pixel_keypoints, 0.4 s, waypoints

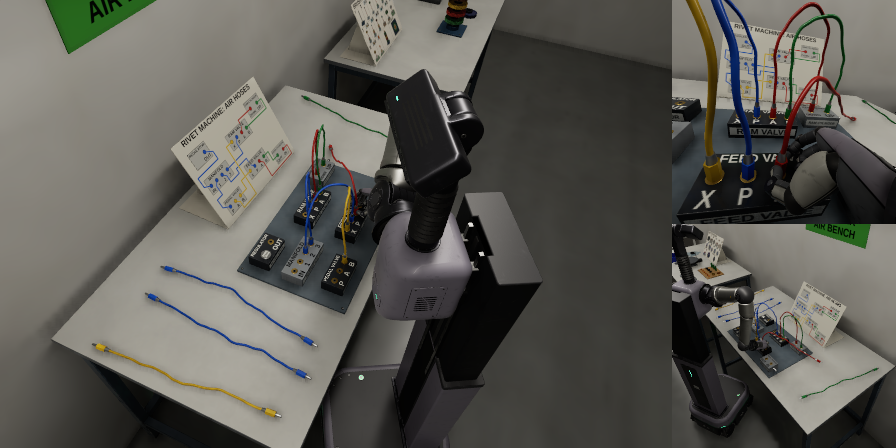R 60 -37 1446, -57 76 32, -60 -65 47, 2, tips 18 29 91, 16 50 92, 5 38 53, -9 36 47. Base. Camera 1118, 4 -65 -76

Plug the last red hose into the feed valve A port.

R541437501519484502517480499t501525480i506474478m500500500r500500500
